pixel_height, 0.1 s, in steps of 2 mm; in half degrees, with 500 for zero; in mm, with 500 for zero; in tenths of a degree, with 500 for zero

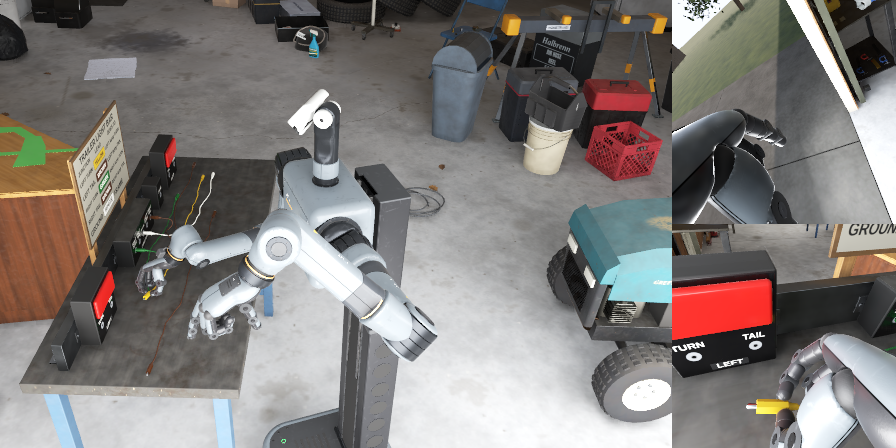R -527 1289 1452, -15 85 -51, -81 19 55, 0, tips 16 34 108, 25 55 109, 6 45 64, -14 43 57. L -178 825 837, 0 100 0, 94 0 34, 71, tips 17 13 122, 29 -105 124, 6 -44 75, -13 -40 67. Base. Camera 2251, 2 57 82, 100 -3 0

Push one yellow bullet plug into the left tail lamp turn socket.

R148294486497517499499t502511495i499490494m500500500r500500500 L223330713t500500500i500500500m500500500r500500500 B500500500
